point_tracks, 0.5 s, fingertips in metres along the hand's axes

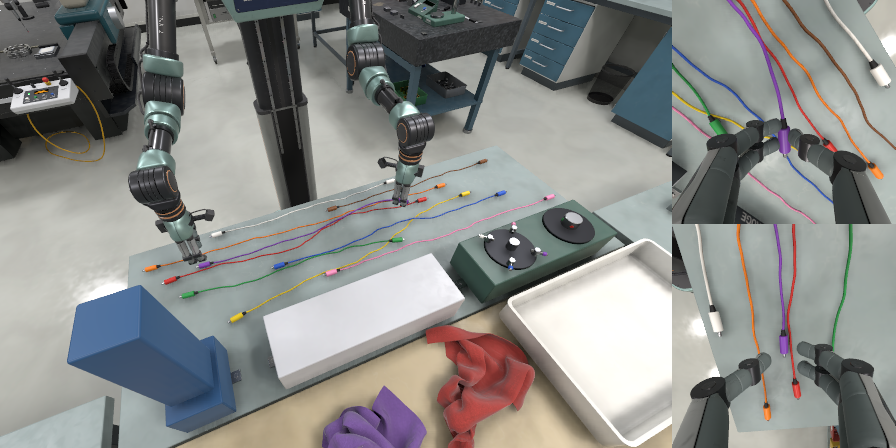R -367 70 802, 3 65 76, 33 71 -62, 28, tips 0 -23 145, 12 22 147, -12 22 146. L 199 -76 911, 3 65 76, 40 -70 59, 6, tips 0 12 144, 12 -11 146, -12 -11 146. Base. Camera 1571, -3 -65 -76
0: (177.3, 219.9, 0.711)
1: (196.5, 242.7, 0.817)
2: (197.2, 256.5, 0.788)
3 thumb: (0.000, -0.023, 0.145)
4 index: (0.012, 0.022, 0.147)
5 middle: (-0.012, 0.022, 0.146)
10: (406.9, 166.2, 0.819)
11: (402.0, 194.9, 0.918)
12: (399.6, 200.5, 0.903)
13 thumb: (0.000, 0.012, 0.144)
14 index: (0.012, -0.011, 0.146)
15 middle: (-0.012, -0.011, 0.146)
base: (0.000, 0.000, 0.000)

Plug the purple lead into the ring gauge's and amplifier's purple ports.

0: (187.4, 234.9, 0.754)
1: (204.1, 254.8, 0.860)
2: (205.0, 268.4, 0.830)
5 middle: (-0.012, 0.022, 0.147)
10: (407.1, 166.2, 0.819)
11: (401.8, 195.6, 0.916)
12: (400.0, 199.9, 0.905)
13 thumb: (0.000, -0.005, 0.136)
14 index: (0.012, 0.003, 0.140)
15 middle: (-0.012, 0.003, 0.140)
